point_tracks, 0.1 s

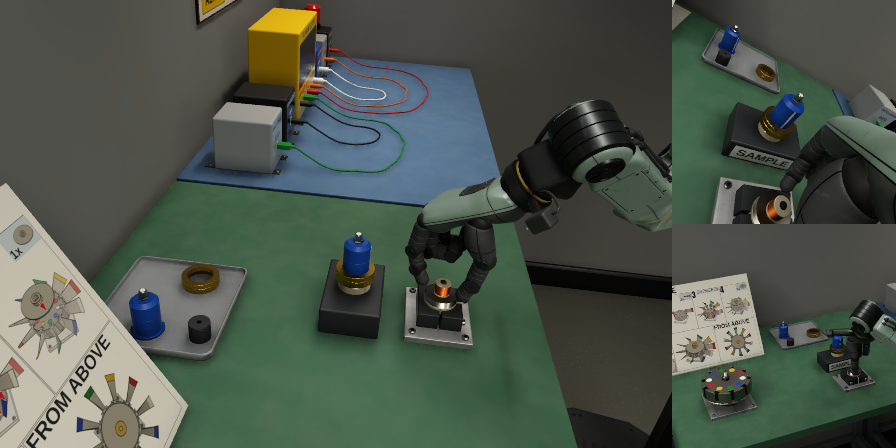R 145 78 771, -6 86 51, -84 -32 44, 22, tips 20 28 148, 19 87 150, 8 52 81, -13 49 74. Camera 517, 6 -86 -51
0: (457.7, 203.0, 0.709)
1: (457.7, 287.2, 0.761)
2: (428.6, 275.8, 0.780)
3: (0.020, 0.028, 0.148)
4: (0.019, 0.087, 0.150)
5: (0.008, 0.052, 0.081)
6: (-0.013, 0.049, 0.074)

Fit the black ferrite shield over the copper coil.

0: (458.7, 199.7, 0.702)
1: (457.8, 284.5, 0.755)
2: (430.1, 273.8, 0.772)
3: (0.020, 0.029, 0.148)
4: (0.020, 0.083, 0.151)
5: (0.008, 0.052, 0.088)
6: (-0.013, 0.048, 0.079)
